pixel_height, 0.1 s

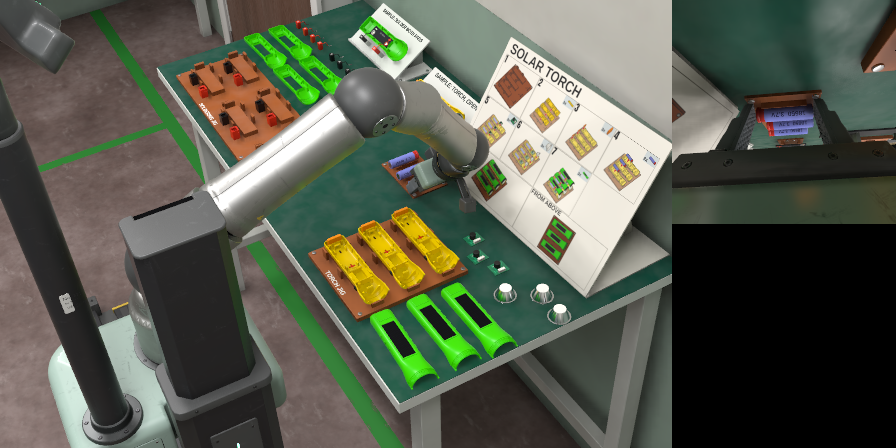R 80 1186 1459, -28 77 57, -89 1 -45, 64. Camera 1206, -6 66 75, 100 9 0

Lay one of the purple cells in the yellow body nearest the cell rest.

R427179024500500500492
